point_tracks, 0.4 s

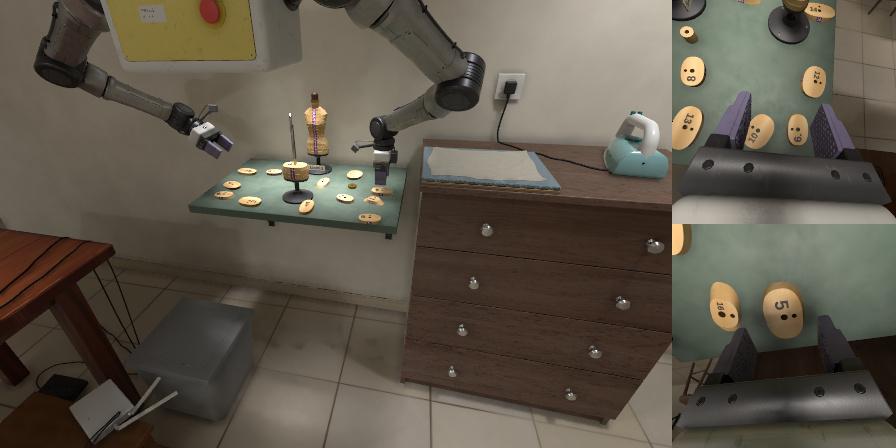R 161 -165 1159, 3 86 51, 25 -50 83, 68. L -397 -262 1162, 78 61 14, -24 50 -83, 66. Base. Camera 1340, -3 -86 -51
0: (382.7, 142.1, 1.097)
1: (379.3, 180.9, 1.122)
2: (382.7, 171.1, 1.195)
10: (192.8, 126.2, 1.146)
11: (215.0, 152.3, 1.127)
12: (228.0, 144.5, 1.198)
base: (0.000, 0.000, 0.000)

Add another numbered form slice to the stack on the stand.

0: (382.6, 155.9, 1.121)
1: (379.4, 193.2, 1.148)
2: (382.5, 183.6, 1.216)
10: (192.7, 126.2, 1.146)
11: (214.8, 152.4, 1.126)
12: (227.9, 144.6, 1.198)
